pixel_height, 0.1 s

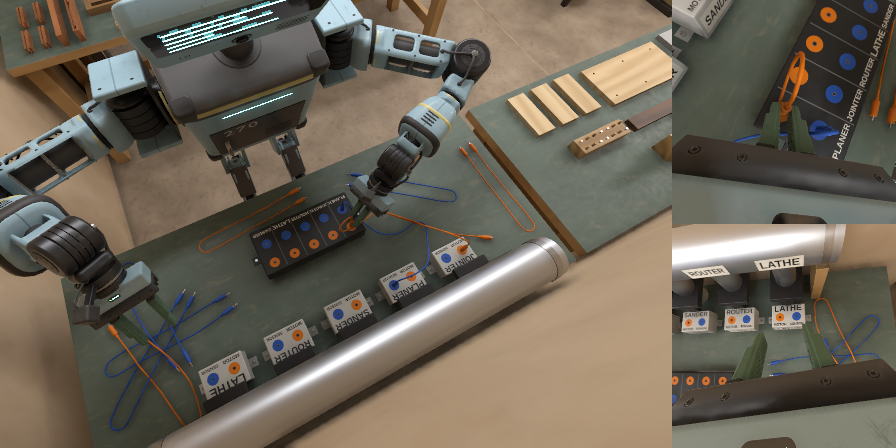R -321 645 59, 37 78 -50, -81 0 -59, 46. L 66 860 371, -45 79 -41, -67 1 74, 11. Base. Camera 935, 2 92 39, 100 -2 0

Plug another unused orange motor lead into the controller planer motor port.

R155327290 L353220069500500500489
